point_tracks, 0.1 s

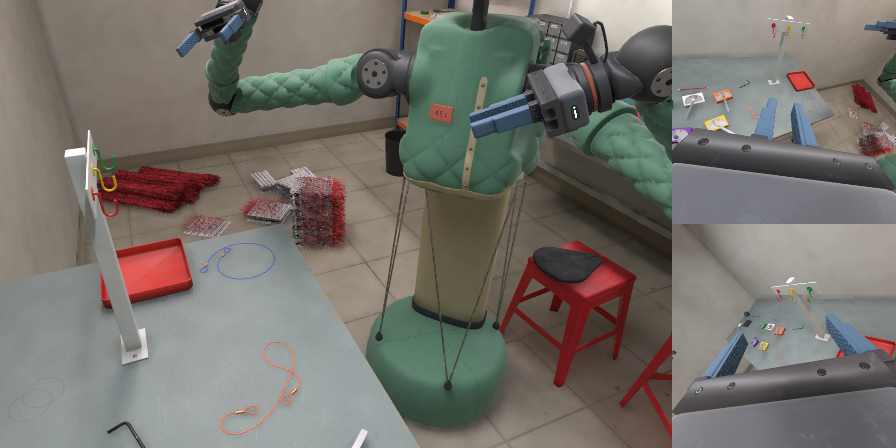R -275 -375 1013, -29 73 -62, -86 9 50, 110. L 194 -135 658, -89 26 36, 16 -57 81, 22. Camera 749, 0 -85 -53
0: (226.7, 14.9, 1.088)
1: (225.8, 33.0, 0.981)
2: (180.0, 49.9, 1.045)
10: (575.4, 90.6, 0.614)
11: (478.4, 116.4, 0.675)
12: (480.8, 129.0, 0.641)

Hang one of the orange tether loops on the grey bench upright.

0: (226.7, 15.1, 1.088)
1: (225.8, 33.1, 0.981)
2: (179.9, 50.0, 1.046)
10: (539.2, 114.5, 0.646)
11: (450.0, 142.9, 0.701)
12: (453.8, 157.1, 0.668)
